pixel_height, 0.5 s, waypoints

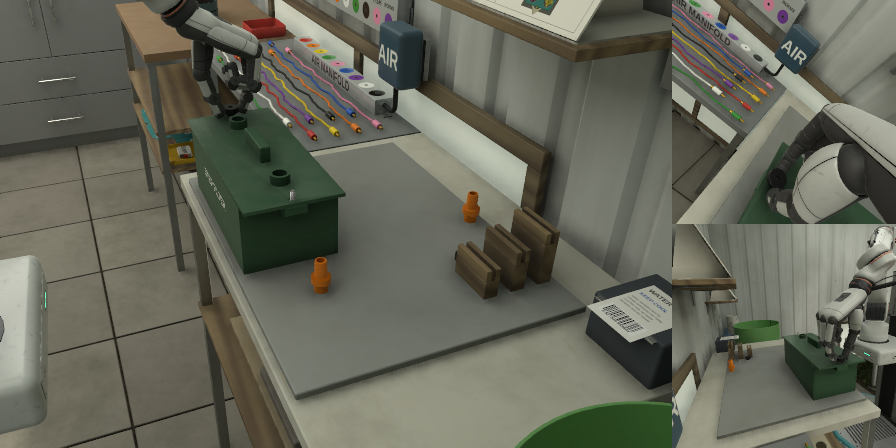R -194 451 1157, 0 100 -1, 88 0 47, 10, tips 20 44 177, 23 89 178, 9 63 99, -14 59 88, -31 58 79. Base. Camera 612, 0 52 85, 100 0 0

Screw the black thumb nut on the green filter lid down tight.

R230104161500500500504t488499500i513502500m500500500r500500500l500500500 B500500500
